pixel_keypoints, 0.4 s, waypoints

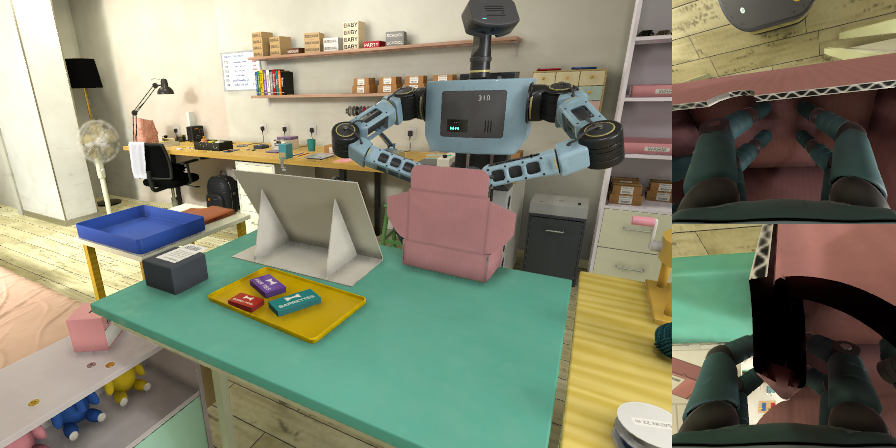R 220 72 1200, -29 94 -18, 83 15 -54, 4, tips 19 -11 126, 19 9 127, -19 9 126, -19 -11 127. L 347 91 1172, -6 95 31, 73 26 -63, 27, tips 19 21 131, 19 -22 131, -19 -22 131, -19 22 131. Base. Camera 493, -3 -95 -32

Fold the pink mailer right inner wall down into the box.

R588487514568537505578541502t500497501i500501501m500495498r500506498 L628491503630556499611547505t500513503i500499500m500499499r500500500 B500499500
